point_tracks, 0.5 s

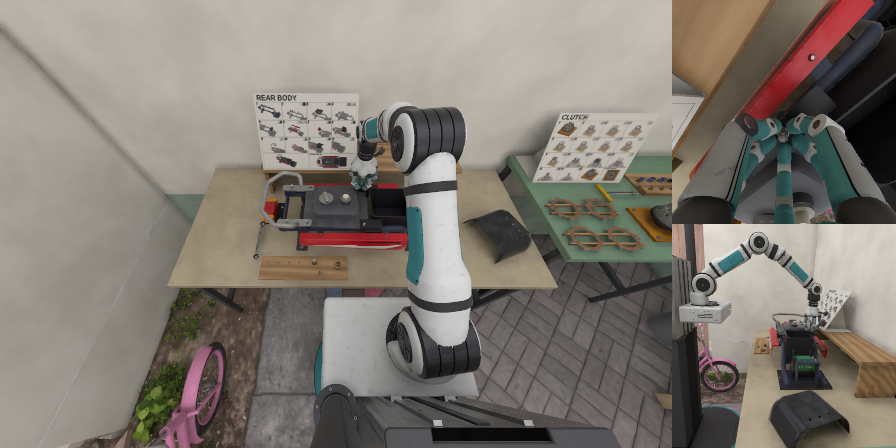R 110 -171 957, 0 54 84, -22 82 -53, 21, tips 0 -18 146, 18 -5 147, 11 15 147, -10 15 146, -17 -5 147. Base. Head 0 57. Camera 906, 0 -54 -84
0: (363.7, 161.1, 0.857)
1: (361.5, 179.5, 0.968)
2: (360.0, 186.4, 0.947)
3: (0.000, -0.018, 0.146)
4: (0.018, -0.005, 0.147)
5: (0.011, 0.015, 0.147)
6: (-0.010, 0.015, 0.146)
7: (-0.017, -0.005, 0.147)
base: (0.000, 0.000, 0.000)
head: (0.001, 0.996)

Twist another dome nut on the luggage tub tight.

0: (363.6, 161.1, 0.857)
1: (361.0, 180.2, 0.966)
2: (360.4, 185.6, 0.949)
3: (0.000, -0.013, 0.146)
4: (0.012, -0.004, 0.147)
5: (0.008, 0.011, 0.147)
6: (-0.008, 0.011, 0.146)
7: (-0.012, -0.003, 0.147)
